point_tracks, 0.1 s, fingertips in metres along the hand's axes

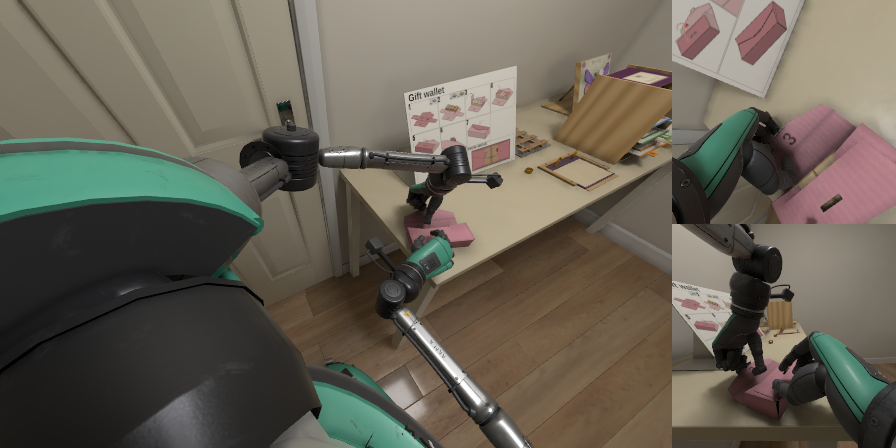R 231 31 566, 27 -28 92, 82 -44 -37, 6, tips 16 32 124, 16 62 126, 6 44 75, -9 40 66, -22 39 60. L 252 -17 656, -10 81 57, -11 56 -82, 14, tips 17 -26 106, 18 -68 108, 6 -43 74, -10 -40 66, -21 -39 60. Base. Head 45 45. Camera 515, -7 -65 -75
0: (433.2, 254.8, 0.455)
1: (421.7, 237.5, 0.571)
2: (431.7, 233.3, 0.561)
3 thumb: (0.016, 0.032, 0.124)
4 index: (0.016, 0.062, 0.126)
5 middle: (0.006, 0.044, 0.075)
6 ring: (-0.009, 0.040, 0.066)
7 little: (-0.022, 0.039, 0.060)
10: (435.5, 179.1, 0.587)
11: (422.2, 220.3, 0.642)
12: (419.8, 214.0, 0.670)
13 thumb: (0.017, -0.026, 0.106)
14 index: (0.018, -0.068, 0.108)
15 middle: (0.006, -0.043, 0.074)
16 ring: (-0.010, -0.040, 0.066)
17 little: (-0.021, -0.039, 0.060)
base: (0.000, 0.000, 0.000)
head: (0.780, 0.782)

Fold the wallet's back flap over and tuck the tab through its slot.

0: (433.2, 255.5, 0.458)
1: (420.2, 239.2, 0.575)
2: (433.7, 233.4, 0.562)
3 thumb: (0.009, 0.023, 0.125)
4 index: (0.015, 0.062, 0.126)
6 ring: (-0.009, 0.040, 0.067)
7 little: (-0.021, 0.039, 0.060)
10: (438.8, 176.3, 0.572)
11: (424.9, 218.7, 0.627)
12: (422.3, 212.3, 0.655)
13 thumb: (0.017, -0.027, 0.106)
head: (0.778, 0.781)
